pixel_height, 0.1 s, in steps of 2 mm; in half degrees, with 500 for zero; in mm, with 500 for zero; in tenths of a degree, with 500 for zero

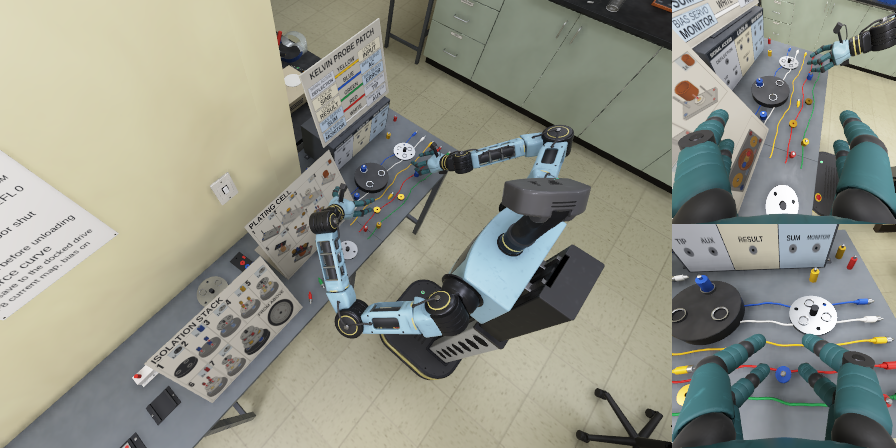R 346 1133 869, -53 67 52, 70 0 71, 37, tips 19 -27 131, 19 27 131, -19 24 131, -19 -24 131. L 48 973 589, 42 58 70, 89 -12 -44, 112, tips 19 66 131, 19 -66 131, -19 -66 131, -19 66 131. Base. Camera 2067, -1 89 45, 100 1 0

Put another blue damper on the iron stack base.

R418163461500500500501t500499500i500500500m500500500r500500500 L352198547 B500500500
